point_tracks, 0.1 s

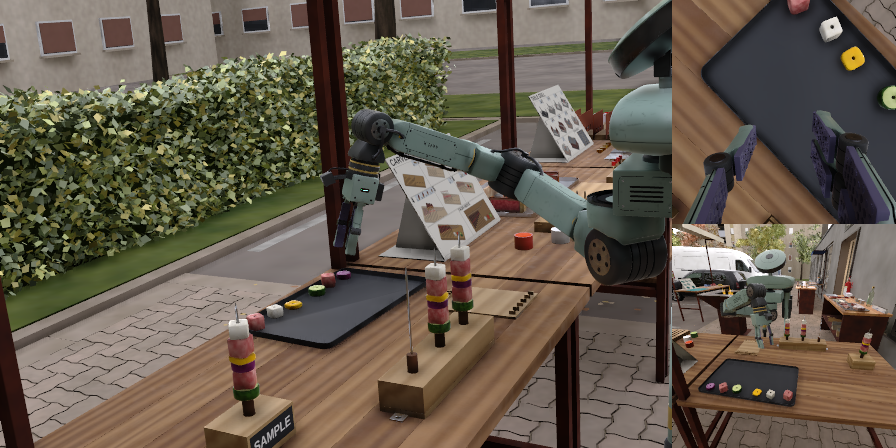R 26 39 1677, -20 96 17, -20 -21 96, 48. Base. Camera 1437, -9 -97 -24
0: (359.0, 186.0, 1.656)
1: (351.0, 245.8, 1.644)
2: (343.9, 238.1, 1.709)
base: (0.000, 0.000, 0.000)

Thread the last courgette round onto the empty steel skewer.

0: (349.0, 194.6, 1.703)
1: (338.5, 252.5, 1.697)
2: (336.3, 244.0, 1.762)
